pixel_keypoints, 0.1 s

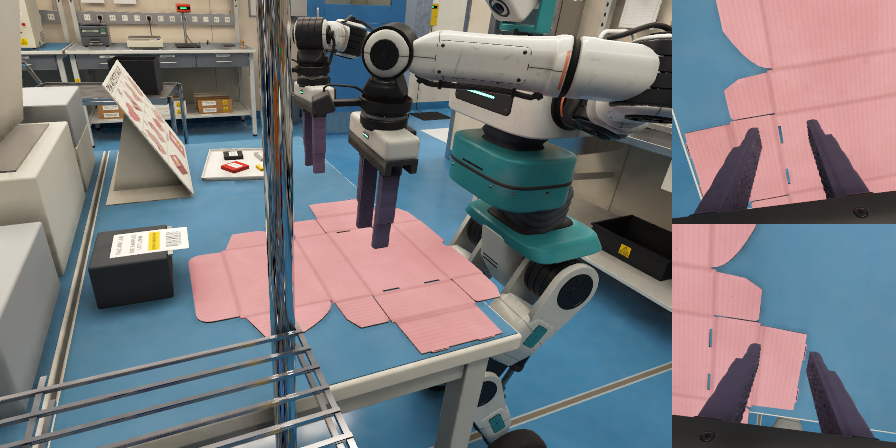R -47 -132 969, 0 91 40, -35 -38 86, 50. L 55 8 681, -5 86 50, -34 -49 81, 50. Base. Camera 431, 3 -89 -45

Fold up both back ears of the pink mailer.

R473351465478443463468429466 L548444449529536455549575452 B500500500
